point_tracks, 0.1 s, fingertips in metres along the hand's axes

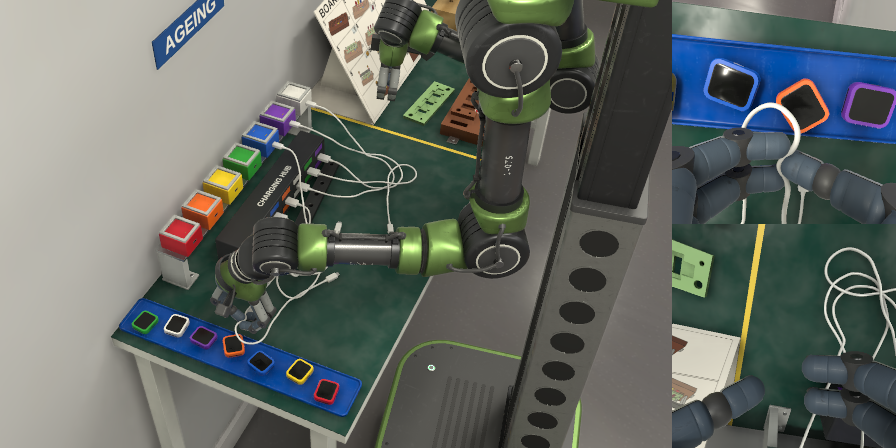R 109 -286 1850, -8 69 72, -12 71 -69, 23, tips 0 -21 129, 12 19 130, -12 19 130. L -163 176 1537, -2 72 69, -91 -29 28, 0, tips 0 6 129, 12 -5 131, -12 -5 131. Base. Camera 1292, 0 -69 -72
0: (392.8, 42.7, 1.763)
1: (386.7, 83.5, 1.865)
2: (385.0, 95.6, 1.835)
3 thumb: (0.000, -0.021, 0.129)
4 index: (0.012, 0.019, 0.130)
5 middle: (-0.012, 0.019, 0.130)
10: (239.3, 276.1, 1.454)
11: (238.5, 319.8, 1.540)
12: (248.4, 323.5, 1.534)
13 thumb: (0.000, 0.006, 0.129)
14 index: (0.012, -0.005, 0.131)
15 middle: (-0.012, -0.005, 0.131)
base: (0.000, 0.000, 0.000)

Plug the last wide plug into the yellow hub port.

0: (393.1, 42.7, 1.763)
1: (386.9, 83.4, 1.865)
2: (385.2, 95.6, 1.835)
10: (241.6, 259.7, 1.445)
11: (237.9, 308.1, 1.525)
12: (247.9, 311.9, 1.519)
13 thumb: (0.000, 0.001, 0.126)
14 index: (0.012, -0.001, 0.129)
15 middle: (-0.012, 0.000, 0.128)
